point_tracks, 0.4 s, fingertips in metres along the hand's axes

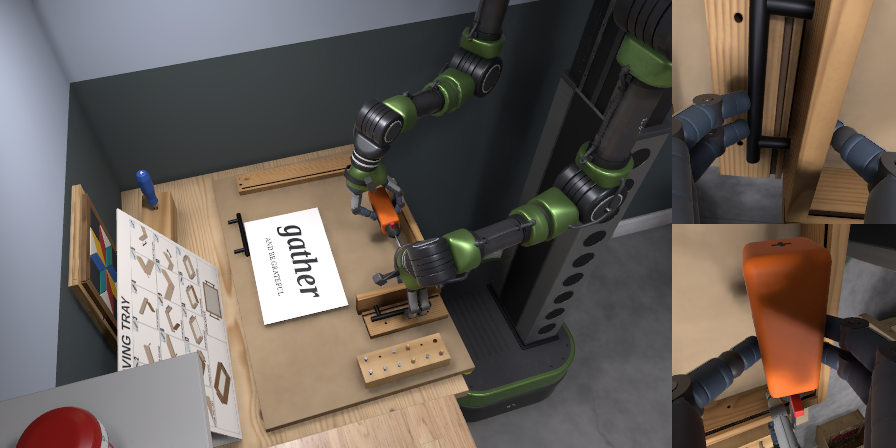R 107 -30 1289, 37 64 67, 90 -43 -8, 35, tips 0 -22 142, 12 29 148, -12 30 147. L 156 162 1227, 2 65 76, -30 -72 62, 45, tips 0 30 145, 12 -32 146, -12 -32 146. Base. Camera 1951, -3 -64 -77
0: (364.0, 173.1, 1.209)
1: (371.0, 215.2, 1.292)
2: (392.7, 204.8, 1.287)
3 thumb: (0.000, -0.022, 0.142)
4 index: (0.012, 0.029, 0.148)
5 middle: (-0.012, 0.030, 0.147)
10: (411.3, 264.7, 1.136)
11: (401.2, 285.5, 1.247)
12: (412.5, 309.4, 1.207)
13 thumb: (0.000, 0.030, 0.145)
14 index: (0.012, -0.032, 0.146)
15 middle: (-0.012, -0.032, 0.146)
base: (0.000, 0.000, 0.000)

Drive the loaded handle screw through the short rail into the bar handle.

0: (340.4, 176.9, 1.205)
1: (357.5, 218.9, 1.278)
2: (374.0, 212.7, 1.263)
3 thumb: (0.000, 0.011, 0.124)
4 index: (0.012, -0.004, 0.135)
5 middle: (-0.012, -0.004, 0.134)
10: (411.2, 266.0, 1.140)
11: (402.5, 288.8, 1.248)
12: (411.2, 307.3, 1.217)
13 thumb: (0.000, 0.004, 0.136)
14 index: (0.012, -0.005, 0.138)
15 middle: (-0.012, -0.006, 0.138)
